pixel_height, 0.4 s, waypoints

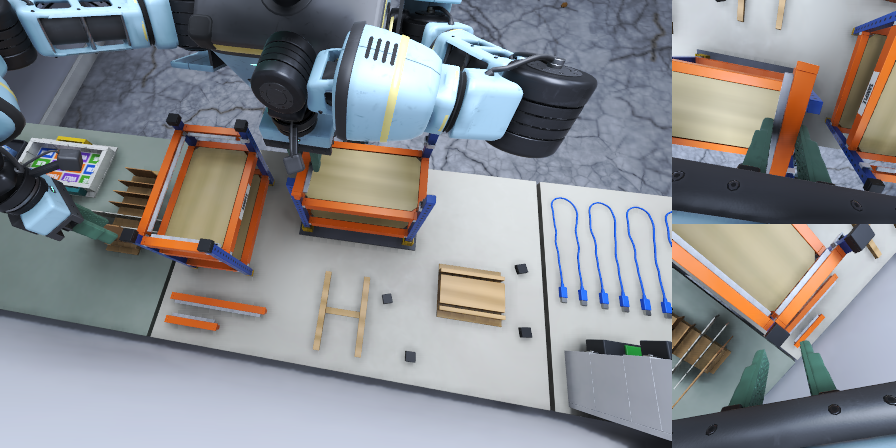R -445 502 179, 18 98 -9, 71 -19 -68, 36. L -78 501 305, 0 100 -1, -98 0 20, 25. Base. Camera 834, -4 94 34, 100 5 0

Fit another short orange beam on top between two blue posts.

R091260321519571488500 L290153288500530500475 B500500500
